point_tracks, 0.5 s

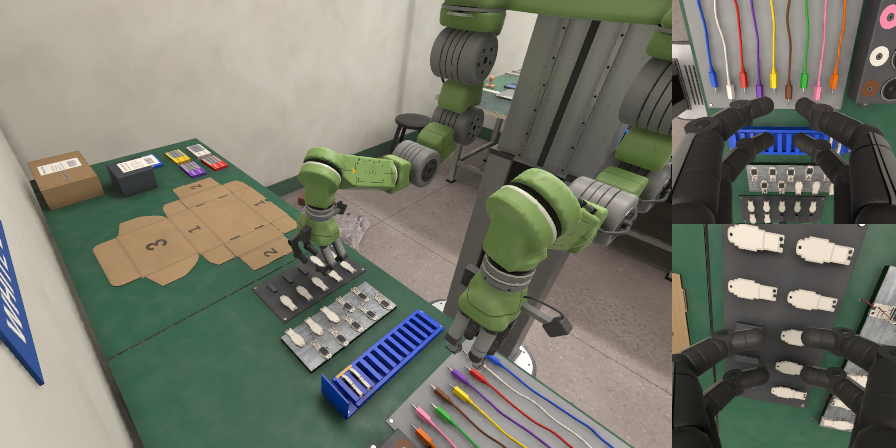R -46 93 853, -8 78 62, 79 43 -43, 27, tips 19 -22 131, 18 21 131, -18 21 131, -18 -21 131. L 213 188 555, -3 81 59, -75 37 -55, 18, tips 18 17 147, 18 -17 146, -18 -17 146, -18 17 146. Base. Camera 636, 2 -81 -59
0: (317.8, 223.1, 0.778)
1: (307.8, 257.9, 0.863)
2: (323.1, 267.3, 0.842)
3: (0.019, -0.022, 0.131)
4: (0.018, 0.021, 0.131)
5: (-0.018, 0.021, 0.131)
6: (-0.018, -0.021, 0.131)
10: (496.0, 291.1, 0.484)
11: (466.6, 352.5, 0.545)
12: (480.0, 338.7, 0.565)
13: (0.018, 0.017, 0.147)
14: (0.018, -0.017, 0.146)
15: (-0.018, -0.017, 0.146)
16: (-0.018, 0.017, 0.146)
base: (0.000, 0.000, 0.000)

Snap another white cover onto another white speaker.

0: (311.3, 207.7, 0.827)
1: (302.2, 249.4, 0.892)
2: (320.3, 245.6, 0.906)
4: (0.018, 0.022, 0.131)
10: (496.0, 291.2, 0.484)
11: (466.4, 352.7, 0.544)
12: (479.9, 338.8, 0.565)
14: (0.018, -0.017, 0.147)
15: (-0.018, -0.017, 0.147)
16: (-0.018, 0.017, 0.147)
